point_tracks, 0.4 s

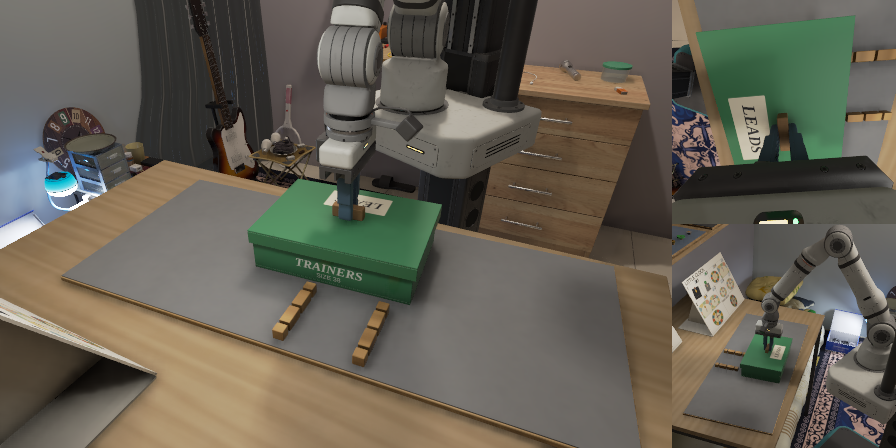R 19 -24 700, 0 84 55, -36 51 -78, 13. Camera 456, -1 -84 -54
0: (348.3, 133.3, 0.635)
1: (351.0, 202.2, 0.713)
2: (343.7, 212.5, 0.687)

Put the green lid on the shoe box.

0: (348.2, 133.4, 0.635)
1: (354.1, 198.0, 0.724)
2: (340.8, 217.1, 0.677)
